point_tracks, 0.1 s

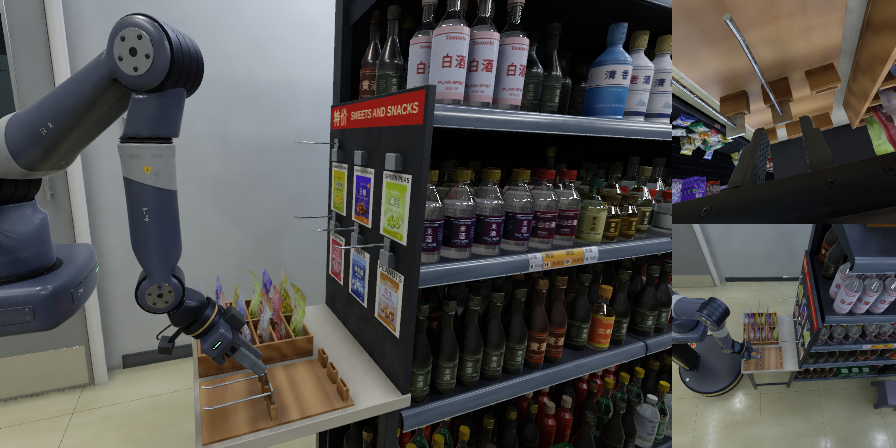R -148 255 666, 59 69 41, -38 -22 90, 34. Camera 1203, 3 -97 -22
0: (207.9, 322.9, 0.616)
1: (258.2, 368.6, 0.642)
2: (253.0, 352.2, 0.690)

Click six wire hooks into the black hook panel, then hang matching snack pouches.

0: (213.2, 332.3, 0.624)
1: (262.6, 377.1, 0.650)
2: (257.2, 360.4, 0.698)
